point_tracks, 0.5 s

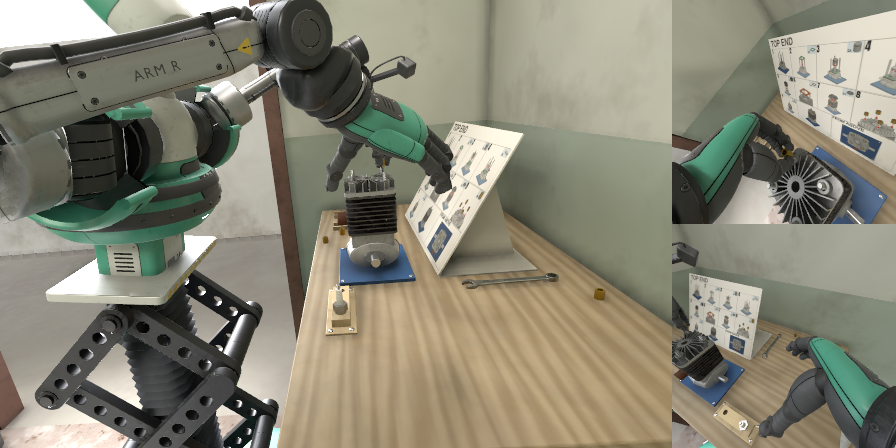R 59 -57 479, 0 61 79, 99 -13 10, 96, tips 15 -17 120, 21 111 121, 4 111 122, -13 112 119, -28 109 99. L 93 -133 802, 10 95 31, -42 32 -85, 4, tips 15 -38 123, 24 -57 125, 6 -57 125, -10 -42 58, -22 -41 52. Base. Camera 347, -9 -95 -30
0: (394.0, 93.3, 0.384)
1: (336.3, 183.3, 0.473)
2: (426.8, 172.3, 0.485)
3: (0.015, -0.017, 0.120)
4: (0.021, 0.111, 0.121)
5: (0.004, 0.111, 0.122)
6: (-0.013, 0.112, 0.119)
7: (-0.028, 0.109, 0.099)
10: (375.7, 99.2, 0.765)
11: (377.6, 160.2, 0.792)
12: (381.2, 158.2, 0.812)
13: (0.015, -0.038, 0.123)
14: (0.024, -0.057, 0.125)
15: (0.006, -0.057, 0.125)
16: (-0.010, -0.042, 0.058)
17: (-0.022, -0.041, 0.052)
base: (0.000, 0.000, 0.000)

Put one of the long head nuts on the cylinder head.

0: (393.8, 93.2, 0.384)
1: (336.2, 183.1, 0.473)
2: (426.7, 172.2, 0.485)
5: (0.004, 0.111, 0.123)
7: (-0.028, 0.110, 0.099)
10: (375.4, 102.9, 0.768)
11: (377.6, 163.4, 0.797)
12: (380.6, 161.6, 0.814)
13: (0.016, -0.047, 0.120)
14: (0.022, -0.051, 0.123)
15: (0.006, -0.052, 0.123)
16: (-0.010, -0.043, 0.056)
17: (-0.022, -0.042, 0.051)
